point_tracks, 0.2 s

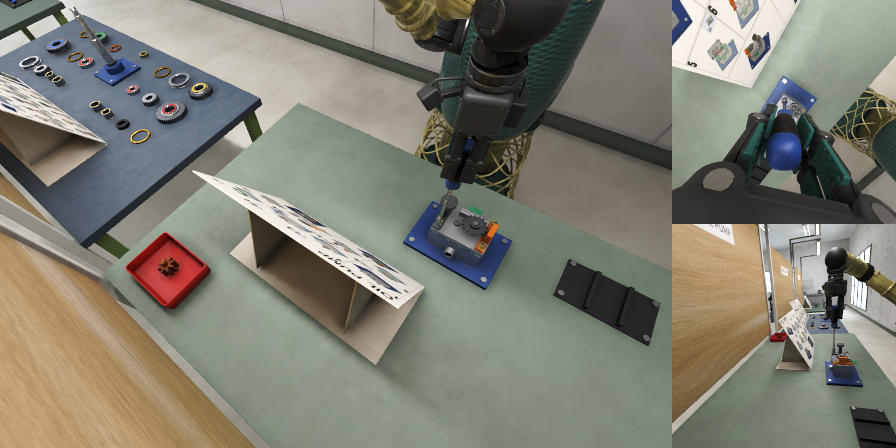R 202 -99 512, 8 53 85, 35 -81 47, 29. Base. Camera 674, -8 -52 -85
0: (483.9, 97.2, 0.411)
1: (457.6, 172.6, 0.501)
2: (462.5, 150.7, 0.524)
base: (0.000, 0.000, 0.000)

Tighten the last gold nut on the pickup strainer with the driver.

0: (484.3, 97.8, 0.410)
1: (456.2, 165.1, 0.509)
2: (463.6, 158.2, 0.516)
